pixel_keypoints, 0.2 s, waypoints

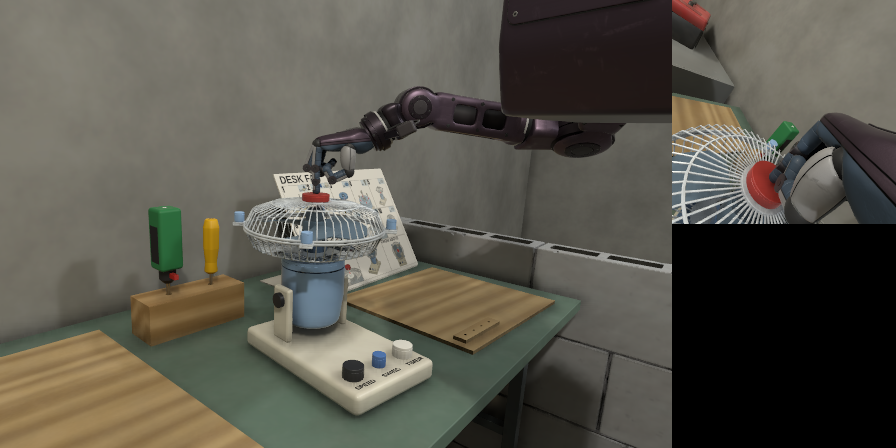R -30 -58 730, -38 92 10, -93 -38 -4, 0, tips 18 37 67, 15 39 104, 5 37 63, -8 34 55, -19 33 50. Base. Camera 363, 4 -98 -20

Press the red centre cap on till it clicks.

R509353503488462503474454503t501500501i499500500m500500500r500500500l500499500 B500500500
